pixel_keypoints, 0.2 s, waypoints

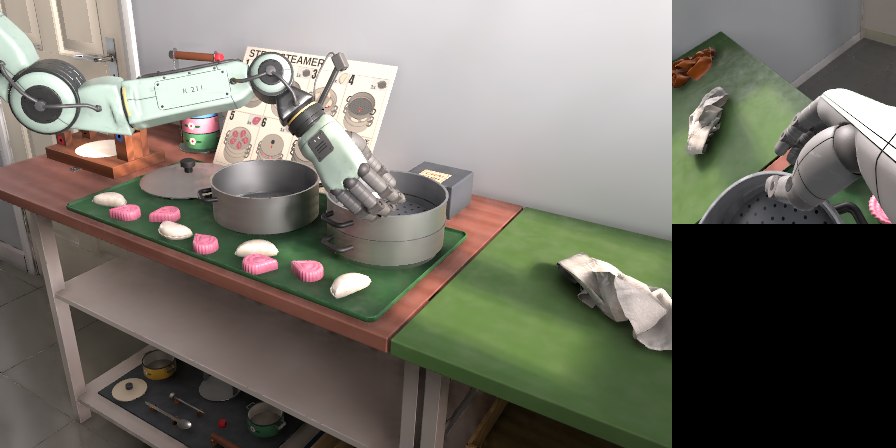R 89 -57 1049, 70 46 55, 13 67 -73, 28, tips 19 33 149, 27 80 150, 5 80 150, -16 80 145. Camera 558, 1 -90 -43

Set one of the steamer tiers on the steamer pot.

R504392499552435498558462497t500500500i500500499m500499500r500500500
